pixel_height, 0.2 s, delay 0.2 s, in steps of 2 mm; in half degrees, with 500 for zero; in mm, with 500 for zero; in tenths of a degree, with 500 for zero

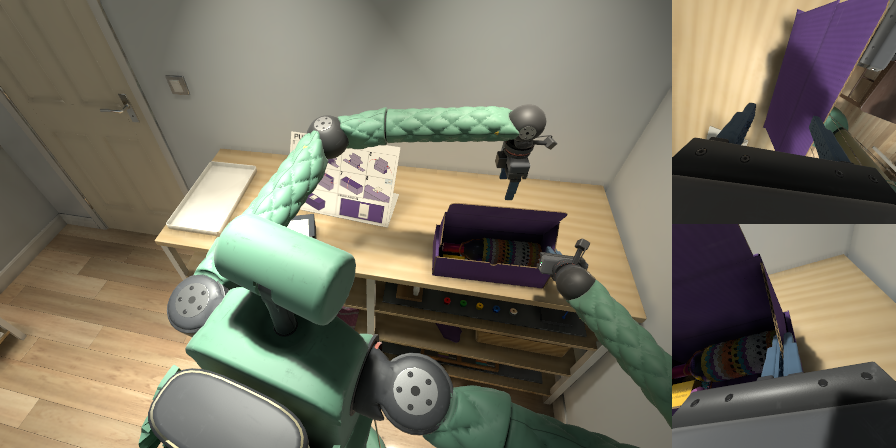R 586 942 712, 19 46 87, 98 2 -22, 2. L 436 758 813, 4 100 2, -11 3 -99, 76. Base. Camera 1902, -5 74 68, 100 7 0

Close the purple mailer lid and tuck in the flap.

R550251479499500500502 L506189561498509505500 B500500500
